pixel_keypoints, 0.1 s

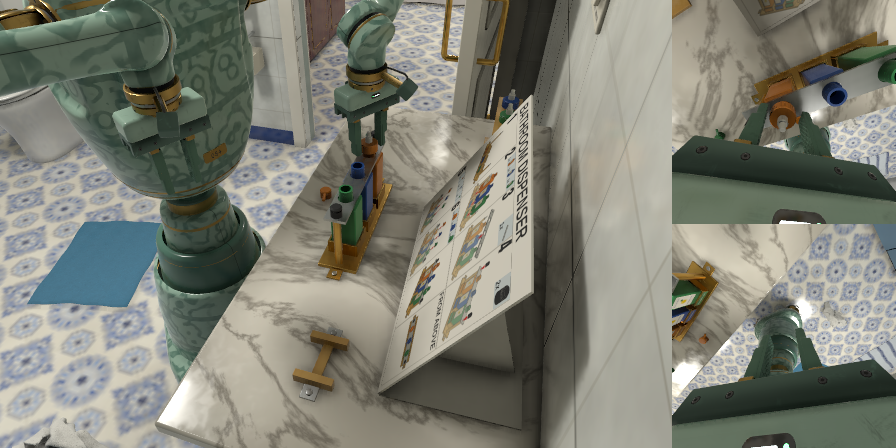R -227 -66 720, 4 75 66, -78 44 -45, 33. L 60 -151 917, 6 75 66, -81 42 -40, 44. Base. Camera 638, -4 -75 -66

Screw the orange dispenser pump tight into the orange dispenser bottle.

R323321500 L531288500524391491538365509 B500500500
